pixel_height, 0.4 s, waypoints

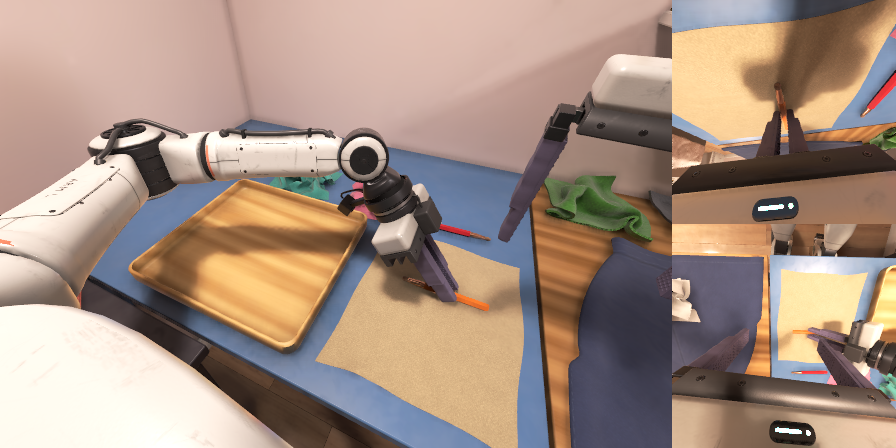R 251 210 190, 0 100 0, -85 0 53, 128. L 180 380 264, 56 79 -26, 43 0 90, 12. Base. Head 32 42. Camera 398, 0 67 74, 100 0 0

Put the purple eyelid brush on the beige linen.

L446288018500500500520 B500500500 E501500
